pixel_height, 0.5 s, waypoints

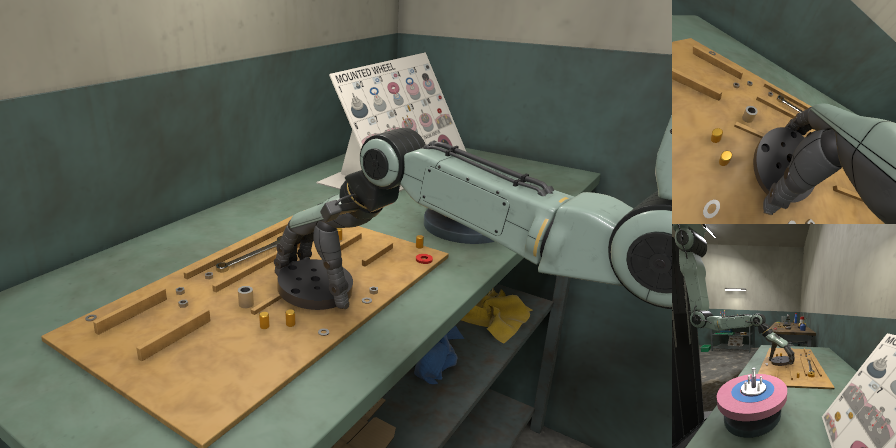R -35 462 803, -6 100 -4, -67 -1 74, 114, tips 13 -2 150, 29 130 147, 4 132 151, -19 125 146. Base. Camera 493, 0 41 91, 100 0 0

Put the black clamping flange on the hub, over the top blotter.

R314284029501500500486t496524501i502505497m500515495r498515494 B500500500
